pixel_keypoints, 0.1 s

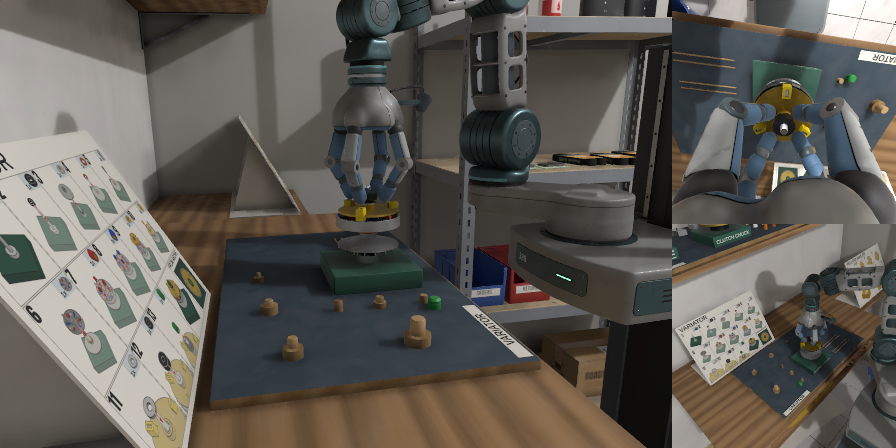R 50 -55 792, 2 97 23, -46 21 -86, 38, tips 0 -29 158, 28 0 157, 0 28 158, -29 0 157. Base. Camera 1154, -2 -97 -24

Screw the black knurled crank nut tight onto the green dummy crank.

R530333500529443501532452499t500500500i500500500m500500500r500500500 B500500500
